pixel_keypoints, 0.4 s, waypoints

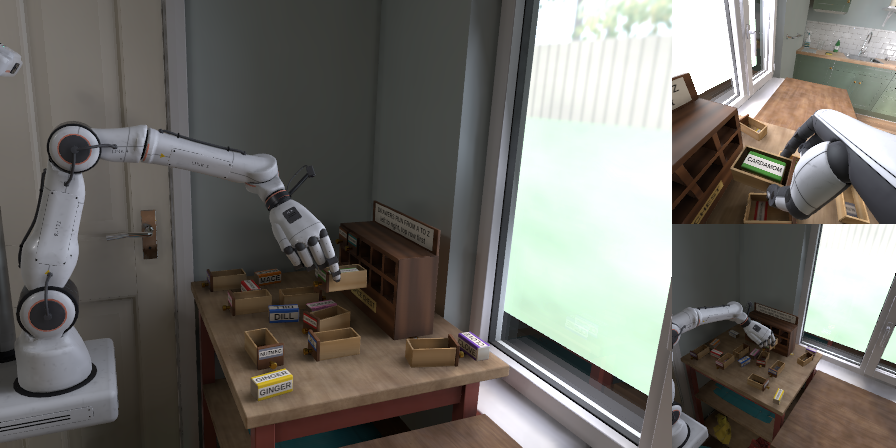R -15 111 1320, 40 83 38, 36 24 -90, 29, tips 21 32 176, 22 101 178, 9 64 89, -14 60 79, -31 59 72. Base. Camera 600, 3 -97 -25

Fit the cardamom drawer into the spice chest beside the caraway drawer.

R475473571492528563496534575t502527494i503474493m500500500r500500500l501500500
